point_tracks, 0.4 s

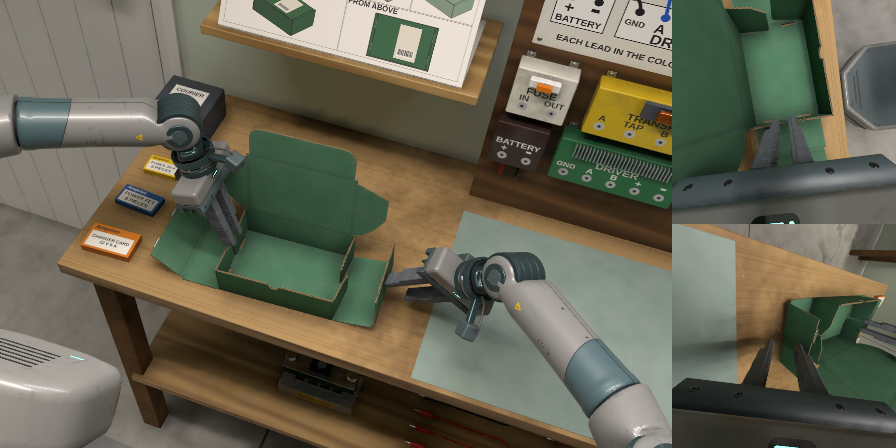R 115 110 1275, -55 13 83, -71 -59 -38, 36. L -188 17 1314, 21 67 71, -31 73 -60, 16. Base. Camera 1869, 5 -63 -78
0: (448.0, 282.1, 1.176)
1: (412.2, 295.3, 1.286)
2: (390.4, 277.5, 1.265)
10: (207.4, 184.8, 1.229)
11: (225.6, 240.0, 1.304)
12: (233.6, 224.9, 1.325)
base: (0.000, 0.000, 0.000)

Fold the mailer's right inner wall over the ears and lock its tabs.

0: (416.1, 273.6, 1.184)
1: (381.0, 287.1, 1.295)
2: (354.4, 262.2, 1.262)
10: (208.2, 188.0, 1.235)
11: (225.4, 243.3, 1.309)
12: (233.7, 228.1, 1.331)
